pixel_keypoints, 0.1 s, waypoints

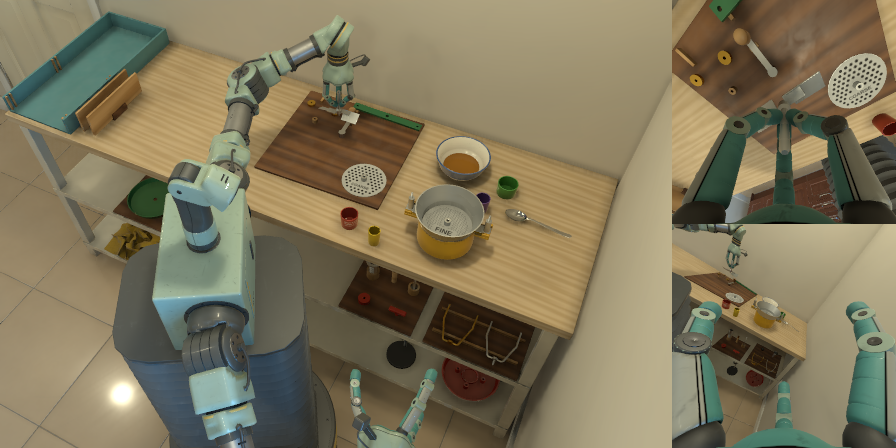R 112 288 1078, 30 -68 67, 95 25 -18, 142, tips 0 -82 147, 71 41 147, -71 41 147. L 8 -367 1874, 1 62 78, 84 41 -34, 4, tips 0 11 146, 9 -5 146, -8 -4 146. Base. Camera 1421, -2 -62 -78

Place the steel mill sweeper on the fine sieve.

R546844500519727500609768500 L519279469521329472516327470t500486493i483511487m517510488 B500500499
